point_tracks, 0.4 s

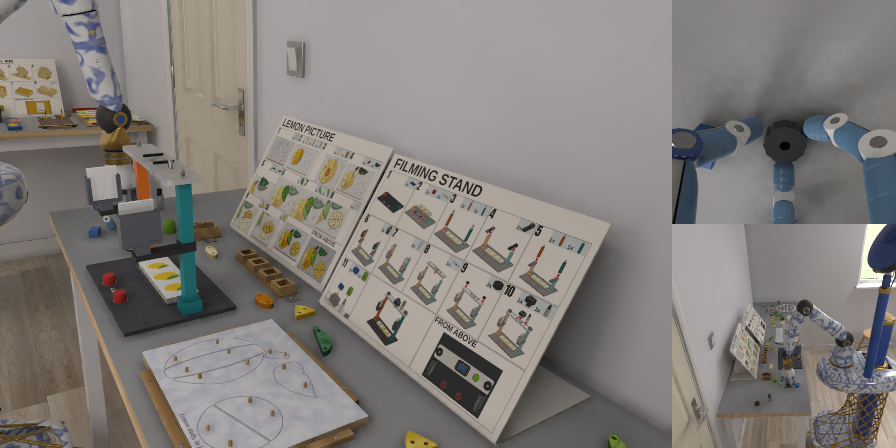R -498 1 1314, -4 94 33, 100 5 -3, 37, tips 0 -27 146, 23 13 147, -23 13 147. Base. Camera 476, 4 -94 -33
0: (118.3, 173.9, 1.275)
1: (110.9, 223.0, 1.315)
2: (134.9, 224.2, 1.314)
3: (0.000, -0.027, 0.146)
4: (0.023, 0.013, 0.147)
5: (-0.023, 0.013, 0.147)
base: (0.000, 0.000, 0.000)

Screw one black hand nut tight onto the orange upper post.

0: (118.7, 173.2, 1.274)
1: (116.1, 222.5, 1.314)
2: (130.5, 223.2, 1.313)
3: (0.000, -0.014, 0.142)
4: (0.006, 0.003, 0.140)
5: (-0.007, 0.004, 0.140)
